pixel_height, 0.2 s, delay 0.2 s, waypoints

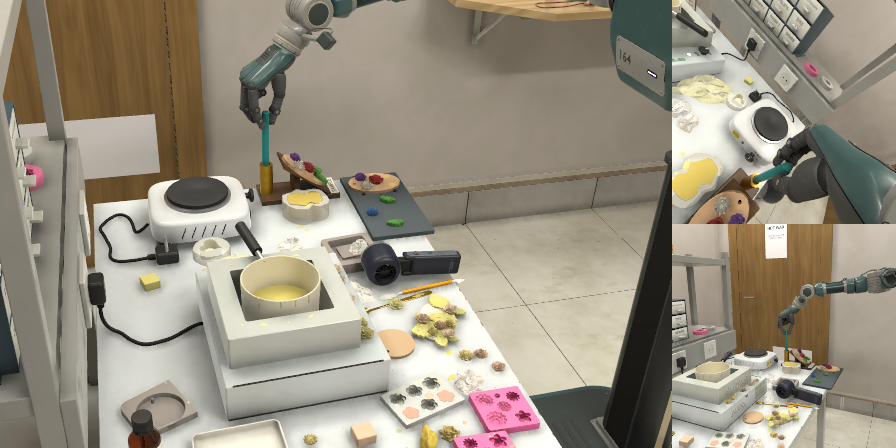R -118 660 1470, 1 100 2, -87 2 -49, 6, tips 14 35 125, 25 58 126, 6 55 125, -10 43 56, -22 41 51. Base. Camera 831, 1 52 86, 100 -2 0

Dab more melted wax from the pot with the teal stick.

R265106197500500500512t500493499i499507499m500510500r500498503l500500502 B499500500
